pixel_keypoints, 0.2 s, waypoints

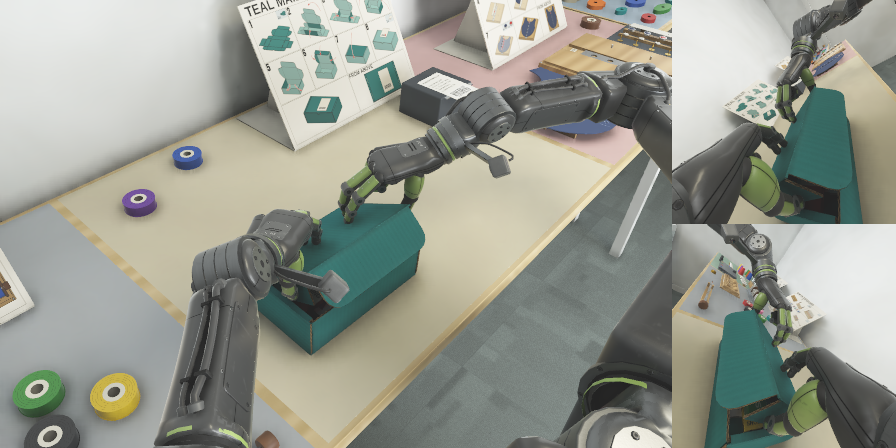R 58 -12 886, -37 77 53, -89 -13 -43, 67, tips 16 7 125, 23 90 126, 6 88 125, -10 40 63, -21 39 57. L -48 56 805, 9 47 88, -24 86 -44, 69, tips 14 -4 124, 24 -90 125, 6 -86 125, -10 -41 63, -22 -39 57. Base. Camera 669, 2 -76 -65

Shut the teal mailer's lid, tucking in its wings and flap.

R564373476565476480516473491t499499500i500496500m500500500r500500498l500501498 L444509491452607498469523492t501499500i500503500m500500500r500500500l500500500 B500500500
